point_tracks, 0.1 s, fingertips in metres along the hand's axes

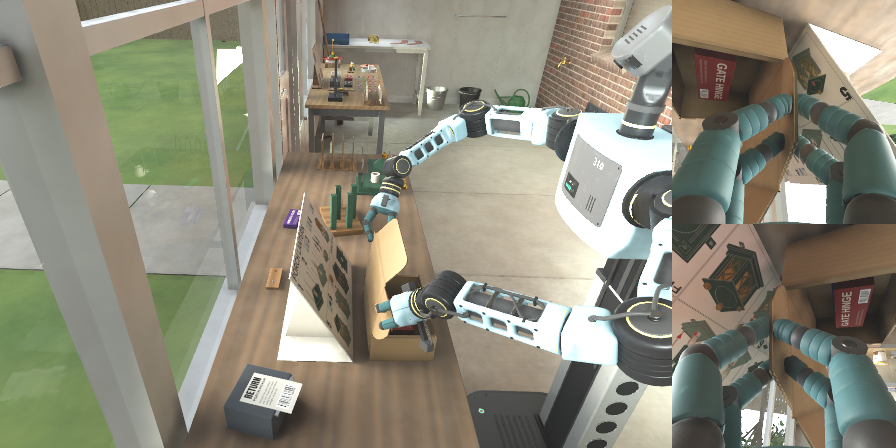R 114 43 1256, -30 95 -10, 93 27 -23, 0, tips 19 -16 130, 19 -1 127, -19 6 130, -19 -8 130. L 122 208 977, -35 36 86, -91 9 -41, 0, tips 18 14 130, 19 0 129, -19 -5 130, -19 8 130. Base. Camera 864, 2 -86 -51
0: (386.4, 198.7, 1.268)
1: (371.1, 236.9, 1.258)
2: (377.7, 238.8, 1.254)
3 thumb: (0.019, -0.016, 0.130)
4 index: (0.019, -0.001, 0.127)
5 middle: (-0.019, 0.006, 0.130)
6 ring: (-0.019, -0.008, 0.130)
10: (416.3, 304.6, 0.874)
11: (385.3, 316.2, 0.973)
12: (393.0, 314.6, 0.981)
13 thumb: (0.018, 0.014, 0.130)
14 index: (0.019, 0.000, 0.129)
15 middle: (-0.019, -0.005, 0.130)
16 ring: (-0.019, 0.008, 0.130)
base: (0.000, 0.000, 0.000)

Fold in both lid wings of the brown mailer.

0: (398.8, 202.9, 1.255)
1: (377.0, 238.4, 1.254)
2: (382.9, 241.2, 1.245)
3 thumb: (0.019, -0.008, 0.127)
4 index: (0.019, -0.012, 0.121)
5 middle: (-0.019, -0.014, 0.119)
6 ring: (-0.019, 0.011, 0.120)
10: (428.9, 300.1, 0.892)
11: (391.2, 315.3, 0.980)
12: (397.1, 312.0, 0.992)
13 thumb: (0.019, 0.001, 0.124)
14 index: (0.019, 0.018, 0.117)
15 middle: (-0.019, 0.014, 0.119)
16 ring: (-0.019, -0.014, 0.118)
